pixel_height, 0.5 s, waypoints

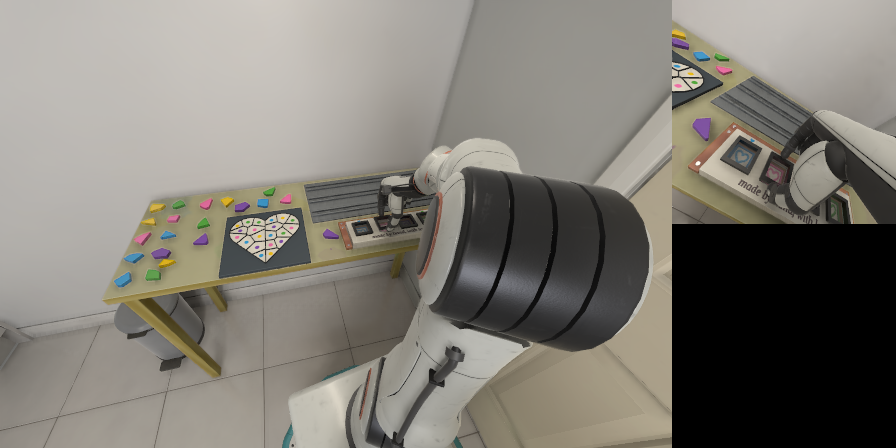R 160 544 590, -9 100 -1, -21 -1 98, 31, tips 22 30 177, 21 102 178, 9 63 94, -14 59 84, -30 58 76. Base. Camera 603, 0 69 72, 100 0 0

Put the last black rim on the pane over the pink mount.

R385219051500501500485t500507499i501494499m500499501r500499500l501500501
